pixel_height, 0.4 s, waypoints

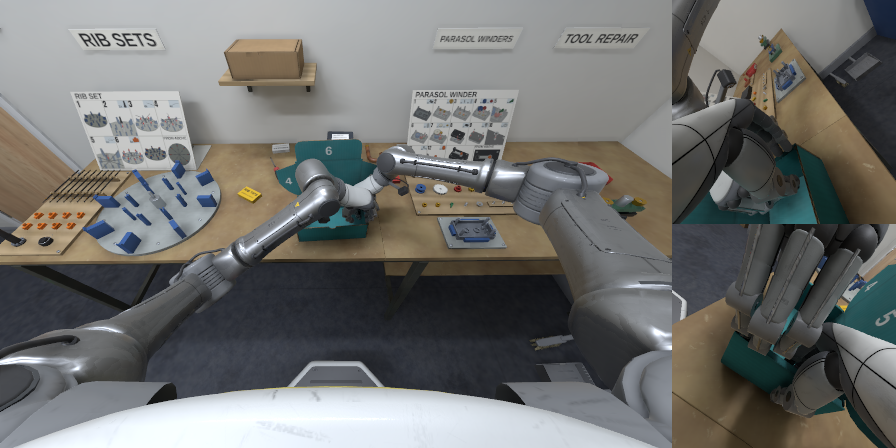R 90 599 520, 6 100 1, -99 6 -9, 3, tips 16 38 134, 26 57 135, 7 57 136, -11 57 131. L 74 539 448, 8 98 19, -98 11 -14, 33, tips 14 -25 134, 24 -73 134, 6 -76 135, -11 -76 131. Base. Head 0 52. Camera 623, 0 78 62, 100 0 0

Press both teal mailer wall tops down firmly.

R360213022499500500497t505540479i494479489m499489494r500494498 L357220071499500504503t500500500i502494503r500501500 B500500500
